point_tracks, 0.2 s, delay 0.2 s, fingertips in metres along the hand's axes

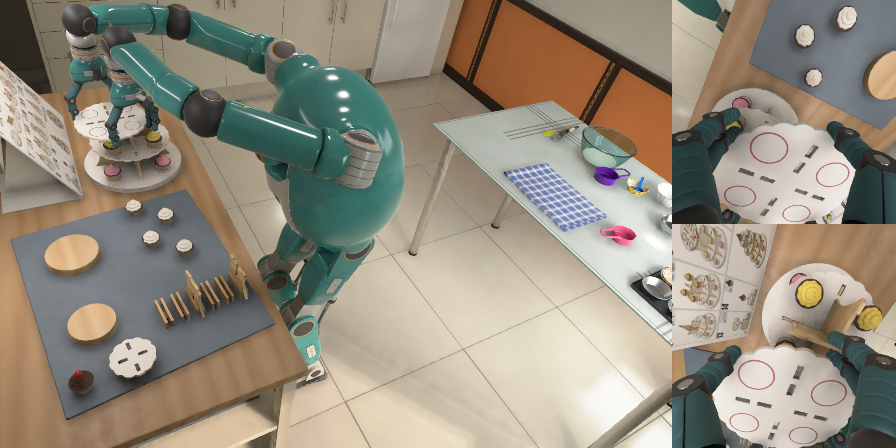R -636 -306 1317, -15 72 68, 62 -46 63, 96, tips 0 -57 145, 12 56 147, -12 56 146. L -513 -232 1264, -13 73 67, -53 52 -67, 96, tips 0 57 146, 12 -56 147, -12 -56 146. Base. Camera 981, 13 -72 -69
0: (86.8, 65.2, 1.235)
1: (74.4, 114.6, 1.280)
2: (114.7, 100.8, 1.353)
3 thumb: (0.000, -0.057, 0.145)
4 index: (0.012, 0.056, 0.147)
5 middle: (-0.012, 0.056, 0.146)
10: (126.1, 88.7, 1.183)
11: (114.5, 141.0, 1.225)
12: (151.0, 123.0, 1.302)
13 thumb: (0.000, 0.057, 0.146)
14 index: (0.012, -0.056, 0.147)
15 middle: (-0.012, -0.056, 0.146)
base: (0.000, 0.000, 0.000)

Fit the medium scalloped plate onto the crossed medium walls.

0: (88.7, 66.2, 1.231)
1: (79.5, 115.2, 1.280)
2: (113.9, 102.6, 1.345)
3 thumb: (0.000, -0.046, 0.146)
5 middle: (-0.012, 0.043, 0.148)
10: (125.4, 87.2, 1.185)
11: (115.6, 138.0, 1.232)
12: (147.9, 122.6, 1.299)
13 thumb: (0.000, 0.048, 0.147)
14 index: (0.012, -0.055, 0.146)
15 middle: (-0.012, -0.042, 0.148)
base: (-0.005, -0.011, -0.017)
